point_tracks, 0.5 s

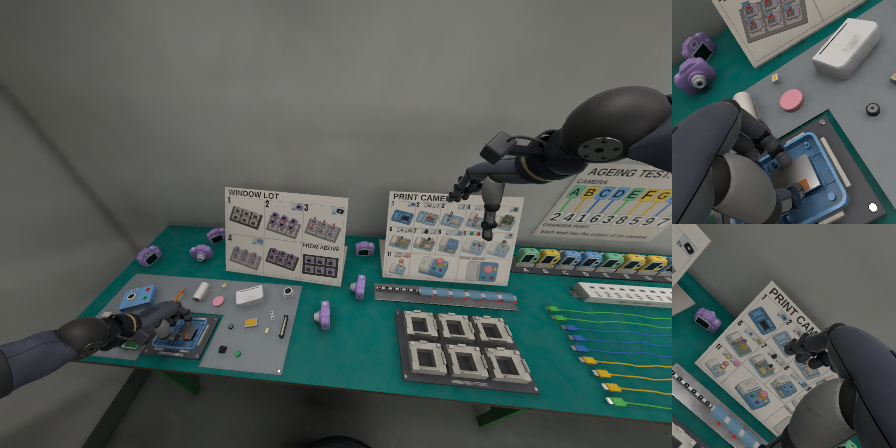R 261 -20 439, 0 76 65, -11 -64 76, 96, tips 15 -12 123, 21 106 124, 4 106 125, -13 107 122, -28 104 102. L -415 289 612, 15 76 64, -11 65 -75, 8, tips 15 -31 124, 15 -63 125, 6 -45 63, -10 -43 56, -22 -42 51. Base. Camera 657, 0 -76 -65
0: (496.8, 154.0, 0.361)
1: (486.5, 232.8, 0.395)
2: (453.1, 196.4, 0.483)
3: (0.015, -0.012, 0.123)
4: (0.021, 0.106, 0.124)
5: (0.004, 0.106, 0.125)
6: (-0.013, 0.107, 0.122)
7: (-0.028, 0.104, 0.102)
10: (154.1, 305.8, 0.536)
11: (180.0, 333.9, 0.602)
12: (186.2, 323.6, 0.623)
13: (0.015, -0.031, 0.124)
14: (0.015, -0.063, 0.125)
15: (0.006, -0.045, 0.063)
16: (-0.010, -0.043, 0.056)
17: (-0.022, -0.042, 0.051)
base: (0.000, 0.000, 0.000)

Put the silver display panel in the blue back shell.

0: (496.7, 153.8, 0.362)
1: (486.4, 232.6, 0.396)
2: (453.0, 196.2, 0.484)
10: (157.7, 308.4, 0.547)
11: (183.6, 334.3, 0.616)
12: (187.9, 327.0, 0.631)
13: (0.016, -0.046, 0.119)
14: (0.017, -0.049, 0.120)
16: (-0.010, -0.043, 0.057)
base: (0.000, 0.000, -0.001)
